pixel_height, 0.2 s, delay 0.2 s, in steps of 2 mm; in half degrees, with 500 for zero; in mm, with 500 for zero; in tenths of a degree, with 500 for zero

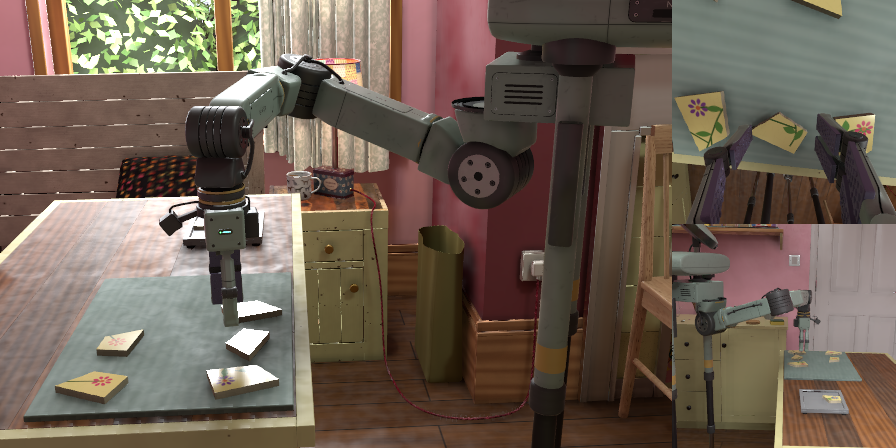R -158 443 1031, 0 100 1, -19 -1 98, 69. Base. Camera 1279, 0 30 95, 100 1 0

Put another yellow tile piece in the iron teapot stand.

R234334416500499501500
